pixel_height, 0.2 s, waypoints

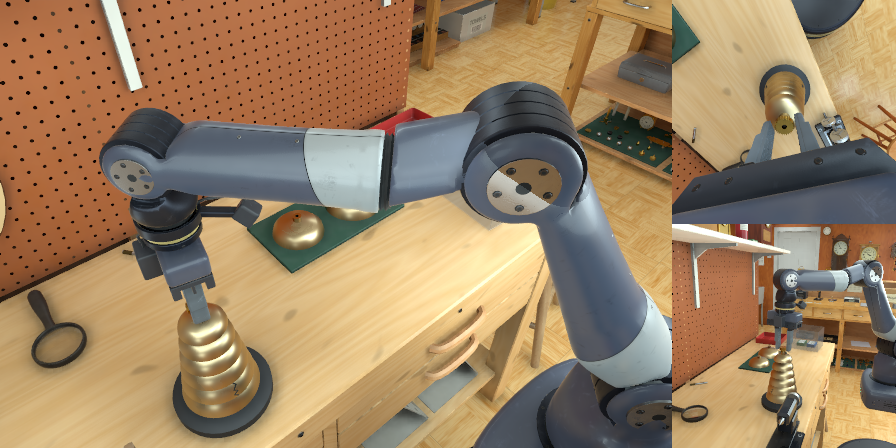R -188 498 407, -1 100 1, 45 1 -89, 32. Base. Camera 715, -2 67 74, 100 2 0

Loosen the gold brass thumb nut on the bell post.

R194300218500555500500
